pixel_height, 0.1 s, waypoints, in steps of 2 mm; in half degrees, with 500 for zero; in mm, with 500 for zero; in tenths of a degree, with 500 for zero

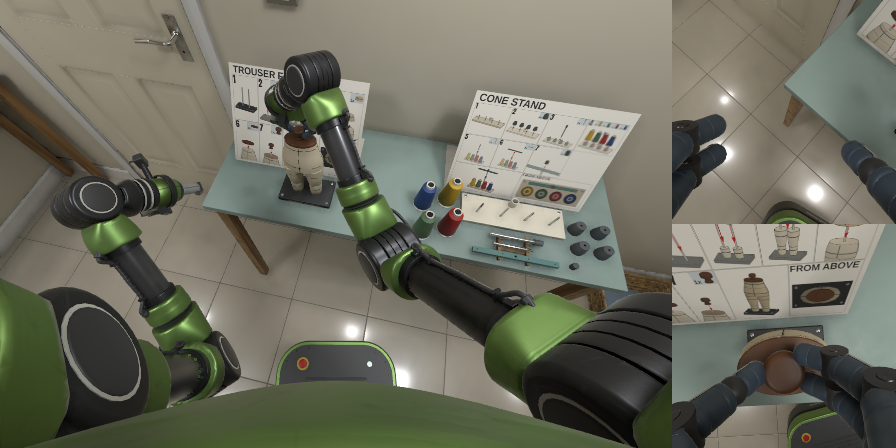R -92 555 548, 8 94 33, 98 -1 -19, 19, tips 0 -20 145, 12 15 147, -12 18 146. L -374 604 377, -21 87 45, 91 0 42, 82, tips 0 50 145, 12 -49 146, -12 -49 147. Base. Camera 1595, 0 89 46, 100 0 0

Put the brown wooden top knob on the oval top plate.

R297128520502578500486t500500500i500500500m500499500 L175197496500500500501t500500500i500500500m500500500 B500501500
